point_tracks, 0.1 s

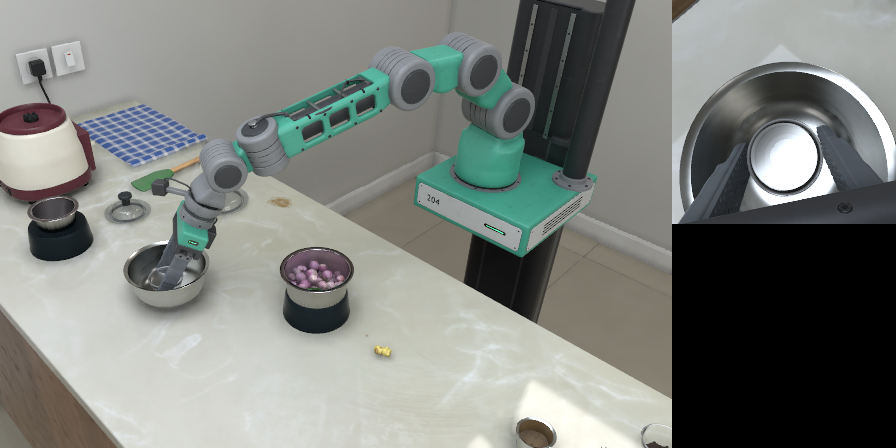R -323 103 1197, -49 78 39, -22 -54 81, 64. Camera 1655, 3 -83 -56
0: (189.1, 228.2, 1.150)
1: (163.2, 291.7, 1.163)
2: (163.2, 264.3, 1.231)

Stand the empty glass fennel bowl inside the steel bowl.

0: (189.2, 228.7, 1.151)
1: (163.4, 294.7, 1.157)
2: (163.3, 262.5, 1.237)
